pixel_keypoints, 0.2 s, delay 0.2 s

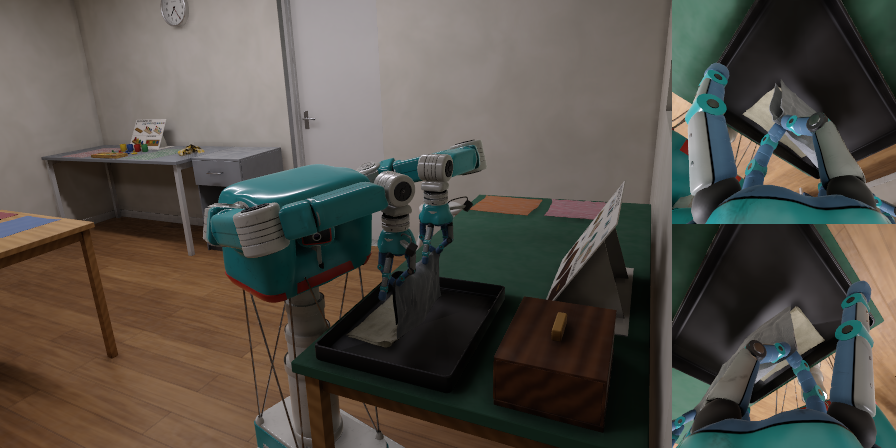R 139 129 1133, 8 95 29, -85 -8 51, 0, tips 0 0 119, 83 0 119, 0 10 120, -75 0 122. L 256 67 1305, 7 95 30, 85 10 -51, 0, tips 0 5 120, 76 0 122, 0 -6 120, -75 0 122. Base. Camera 635, -8 -95 -29

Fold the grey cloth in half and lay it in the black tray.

R559521506565598506557595506t500522479i501500498m500467468r500500500 L597481505601548504594547504t500476479i501500500m500534465r500500500 B500500500
